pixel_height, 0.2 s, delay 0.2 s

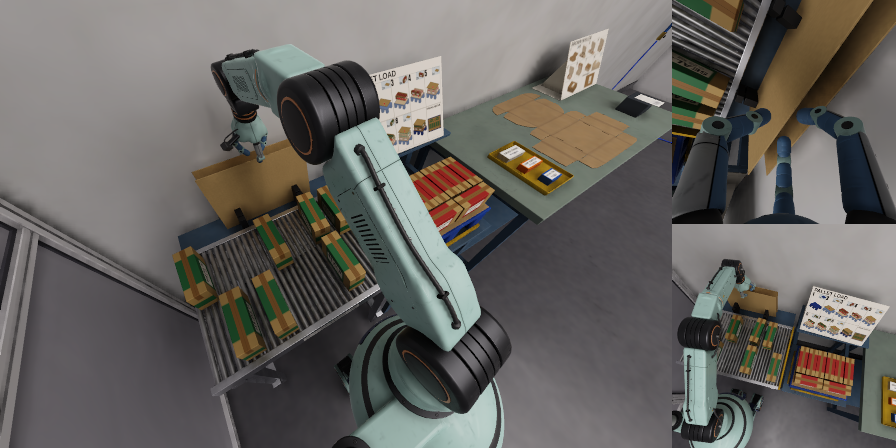R -255 477 612, -14 97 22, -51 -26 82, 35, tips 0 -26 147, 22 12 146, -22 13 146. Base. Head -31 55. Camera 748, 0 82 57, 100 0 0

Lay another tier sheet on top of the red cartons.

R248149269501500501499t500500500i500500500m500500500 B500500500
